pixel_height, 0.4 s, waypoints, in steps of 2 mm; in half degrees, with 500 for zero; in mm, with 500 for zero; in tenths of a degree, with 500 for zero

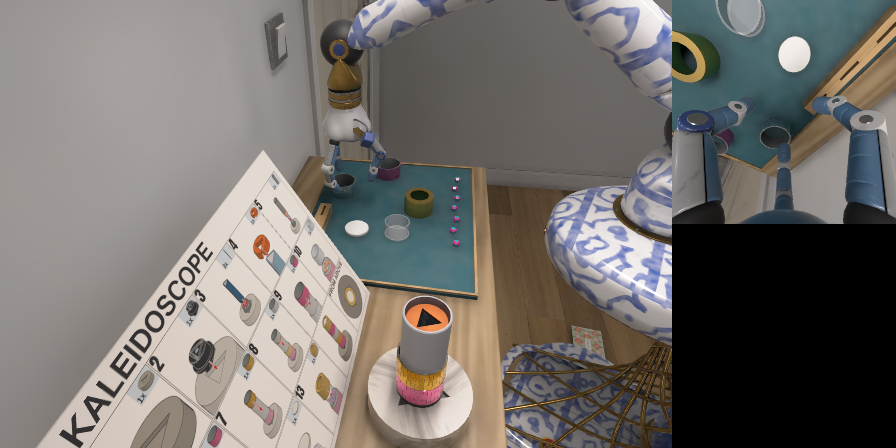R 1 447 745, 0 100 -1, -99 0 11, 73, tips 0 -45 146, 39 22 146, -39 22 146. Base. Camera 1364, -3 61 79, 100 5 0

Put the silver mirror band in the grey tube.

R341165446501500501499t500500500i501500500m500500500 B500500500
